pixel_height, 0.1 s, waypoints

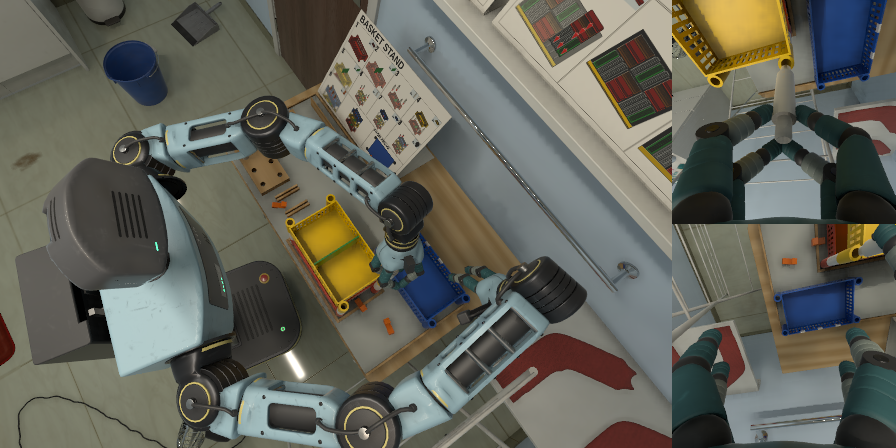R 302 698 65, 0 100 0, -39 0 92, 112, tips 19 -66 131, 19 66 131, -19 66 131, -19 -66 131. L 158 751 127, 10 93 -35, 95 1 31, 16, tips 18 16 130, 19 -16 131, -19 -7 128, -19 5 127. Base. Camera 1066, 4 95 31, 100 -4 0

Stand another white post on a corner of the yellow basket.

R477303369500500500500i500500500m500500500 L396278309499500499485t500489496i500518493m500507497r500493497 B500499500
